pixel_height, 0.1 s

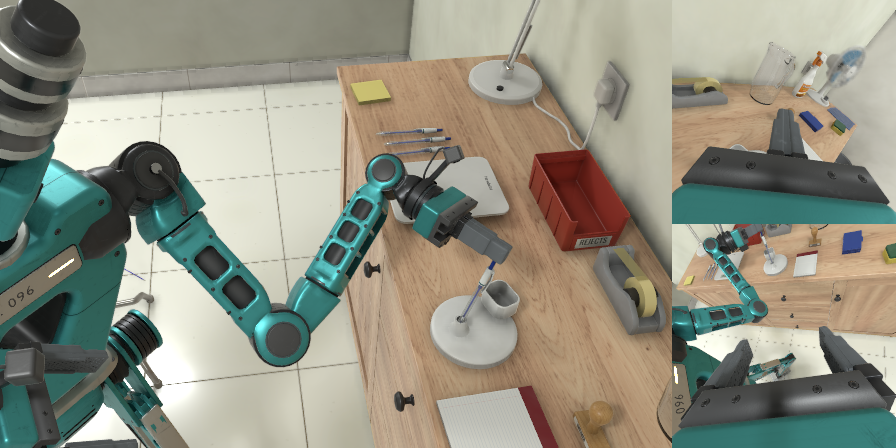R -227 618 370, 61 66 43, 45 16 -88, 94. L 245 735 694, 76 14 -63, -58 -29 -76, 0. Camera 910, 1 70 71, 100 -1 0

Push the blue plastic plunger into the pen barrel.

R104404291 L498252173501501501500
